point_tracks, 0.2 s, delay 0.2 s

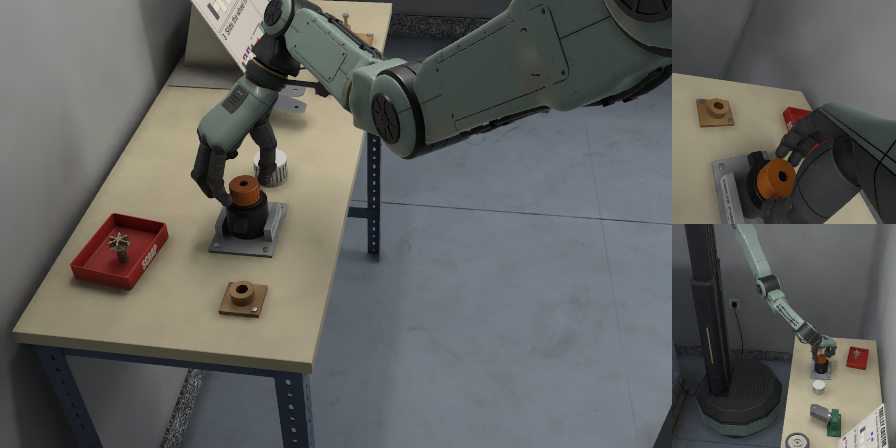R -146 -62 1178, 3 75 66, -83 39 -40, 54, tips 19 19 149, 31 92 150, 8 93 150, -13 49 80. Camera 1657, -3 -75 -66
0: (232.8, 118.7, 1.099)
1: (262.4, 174.7, 1.193)
2: (220.8, 192.1, 1.163)
3: (0.019, 0.019, 0.149)
4: (0.031, 0.092, 0.150)
5: (0.008, 0.093, 0.150)
6: (-0.013, 0.049, 0.080)

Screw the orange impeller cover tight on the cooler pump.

0: (233.4, 118.6, 1.098)
1: (262.2, 175.1, 1.192)
2: (222.2, 191.8, 1.163)
3: (0.019, 0.022, 0.149)
4: (0.031, 0.090, 0.150)
5: (0.008, 0.090, 0.150)
